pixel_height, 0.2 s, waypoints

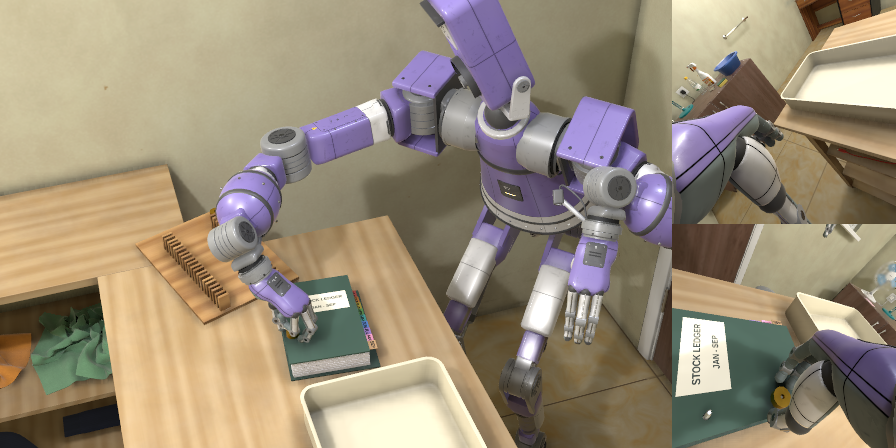R -129 1313 1335, 0 100 0, 87 0 -49, 32, tips 15 23 124, 24 71 125, 6 71 125, -10 40 66. L 371 1173 1218, 0 100 0, 33 0 94, 96, tips 15 12 123, 21 -106 124, 4 -106 125, -13 -107 122. Base. Camera 1378, -2 62 78, 100 4 0

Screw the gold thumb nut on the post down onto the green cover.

R292329065500500500492t500504500i500496500m500496500r500500500 L576311204
